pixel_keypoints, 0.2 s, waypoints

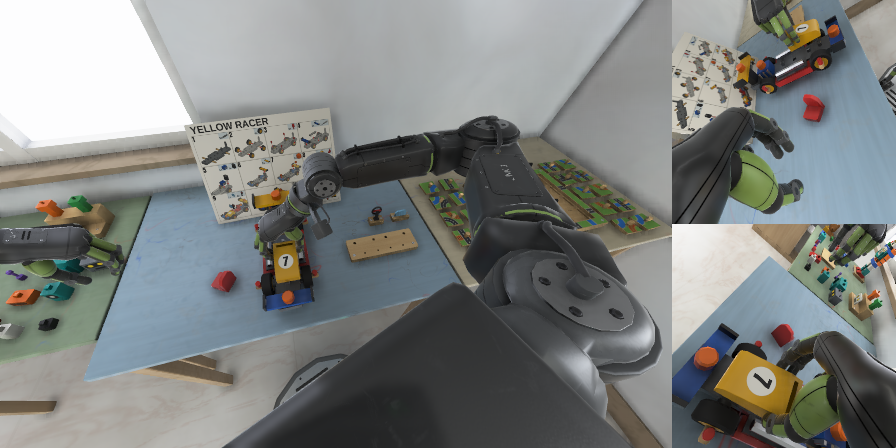R -123 64 537, 1 63 78, -98 17 -13, 49, tips 15 14 125, 24 78 126, 6 77 126, -10 42 56, -22 42 51. L -468 97 446, -1 62 78, -84 42 -35, 33, tips 16 -23 124, 24 -70 126, 6 -71 125, -10 -41 66, -21 -39 59. Base. Camera 589, 0 -62 -78

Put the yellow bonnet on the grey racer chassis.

R434505516456548511434554515t501517497i499491499m500491498r500500500l500500500 L202519499246583497280561502t500500500l501500499 B500500500
